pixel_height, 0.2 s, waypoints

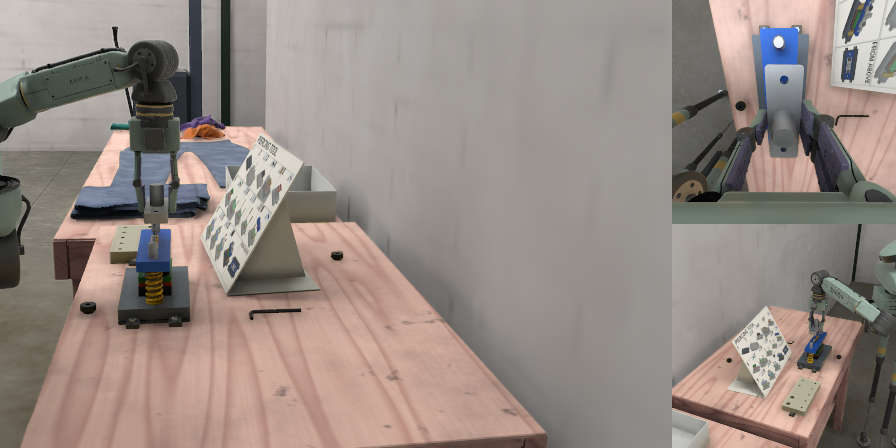R -309 307 1306, 0 100 0, 98 0 19, 40. Base. Camera 497, 1 25 97, 100 -4 0

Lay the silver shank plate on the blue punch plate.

R153205180500498500494
